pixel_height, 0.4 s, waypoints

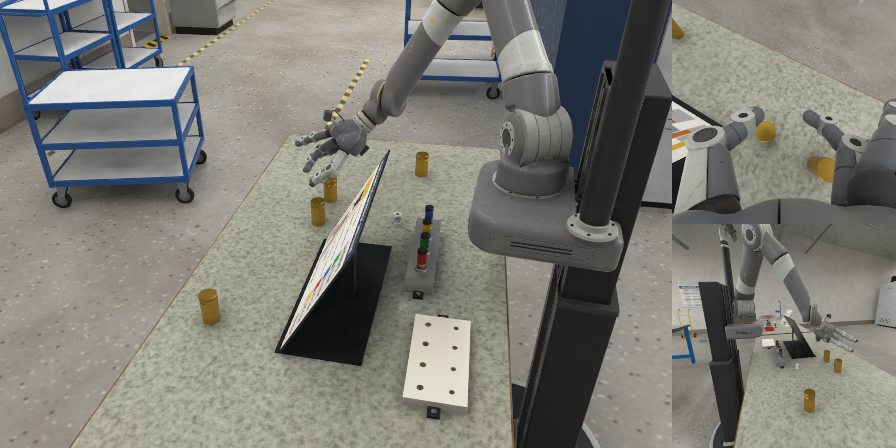R -74 712 1383, -73 67 -17, -25 -2 97, 52, tips 0 -39 176, 30 125 157, 0 37 178, -30 125 157. Base. Camera 854, -1 54 84, 100 2 0

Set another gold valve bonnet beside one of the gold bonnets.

R281196148508495469500t500500500i500500500m500500500r500501500 B500500500
